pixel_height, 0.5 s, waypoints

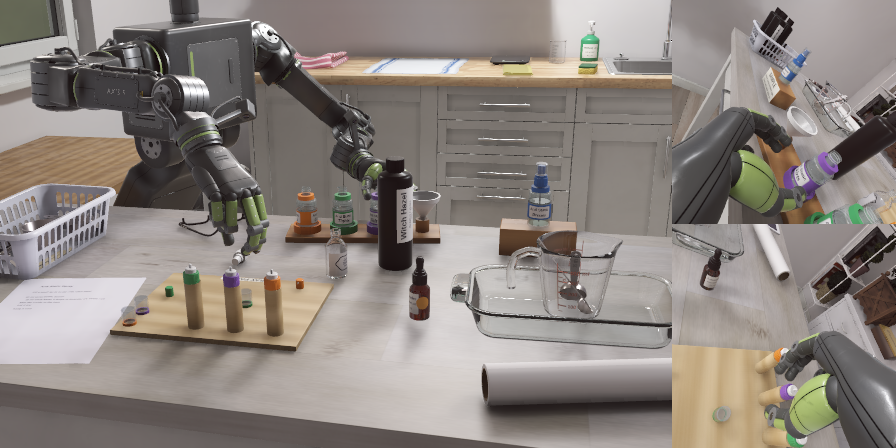R -148 385 1058, -1 100 -2, 68 -1 -73, 36, tips 15 21 124, 24 73 125, 6 73 125, -10 40 66, -22 39 59. L 84 450 1478, -17 25 -95, -98 0 18, 50, tips 15 -15 125, 23 -79 126, 6 -79 125, -10 -41 66, -21 -39 60. Base. Camera 512, -1 32 95, 100 3 0

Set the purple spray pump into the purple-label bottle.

R228254124502519500501t500500500i500500500m500499500r500500500l500500500 L384194062500500500501t500500500i500500500m500500500r500500500l500500499 B500500500
